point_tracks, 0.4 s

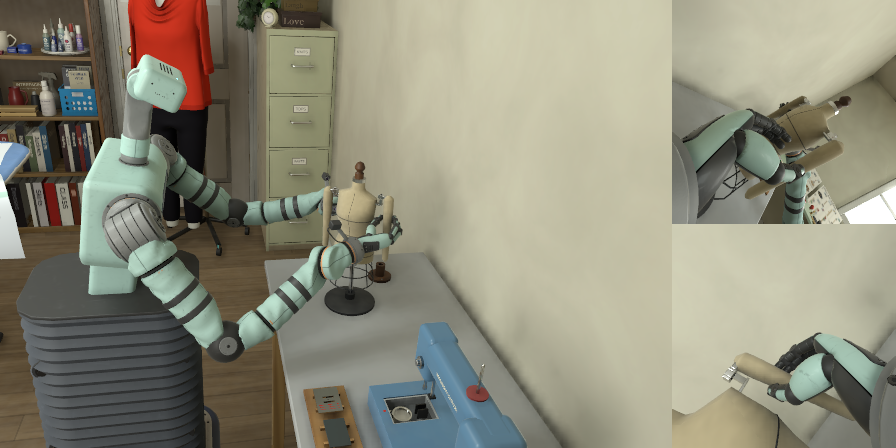R 128 -11 1391, 32 -65 68, 95 23 -23, 18, tips 10 23 104, 18 53 105, 4 55 105. L -3 -49 1529, -35 3 -94, -90 -29 32, 34, tips 12 -16 104, 18 -63 106, 4 -63 105. Base. Camera 860, 6 -90 -43
0: (373.2, 251.7, 1.309)
1: (379.2, 216.6, 1.396)
2: (394.1, 220.2, 1.387)
3: (0.010, 0.023, 0.104)
4: (0.018, 0.053, 0.105)
5: (0.004, 0.055, 0.105)
10: (348.3, 205.0, 1.641)
11: (325.0, 202.4, 1.537)
12: (342.9, 208.0, 1.520)
13: (0.012, -0.016, 0.104)
14: (0.018, -0.063, 0.106)
15: (0.004, -0.063, 0.105)
base: (0.000, 0.000, 0.000)

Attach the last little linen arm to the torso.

0: (372.1, 250.6, 1.305)
1: (381.6, 217.7, 1.393)
2: (390.6, 220.2, 1.388)
3: (0.010, 0.040, 0.099)
4: (0.016, 0.040, 0.101)
5: (0.004, 0.050, 0.103)
10: (348.2, 204.9, 1.641)
11: (325.0, 202.4, 1.538)
12: (342.8, 207.9, 1.520)
13: (0.012, -0.015, 0.105)
14: (0.018, -0.063, 0.105)
